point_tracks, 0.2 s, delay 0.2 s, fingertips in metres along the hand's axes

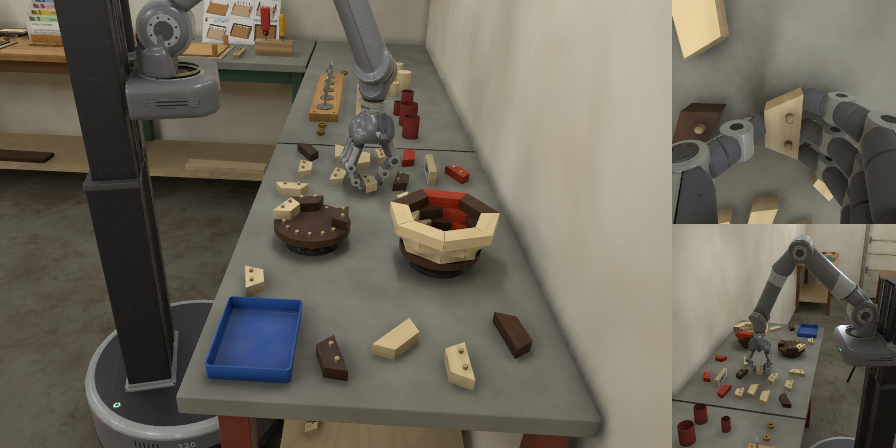R 84 -119 1373, -3 87 49, -98 6 -17, 29, tips 0 -28 175, 30 23 178, 0 24 178, -30 25 178. Base. Camera 610, 3 -87 -49
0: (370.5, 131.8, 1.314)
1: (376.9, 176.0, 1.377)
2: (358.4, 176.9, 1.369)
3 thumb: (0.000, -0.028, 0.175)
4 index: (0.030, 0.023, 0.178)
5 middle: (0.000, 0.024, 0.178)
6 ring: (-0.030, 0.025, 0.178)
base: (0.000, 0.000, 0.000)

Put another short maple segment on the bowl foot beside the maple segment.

0: (358.1, 121.8, 1.250)
1: (362.3, 168.6, 1.312)
2: (349.3, 169.5, 1.305)
3 thumb: (0.000, -0.001, 0.164)
4 index: (0.030, 0.008, 0.173)
5 middle: (0.000, 0.008, 0.173)
6 ring: (-0.030, 0.011, 0.173)
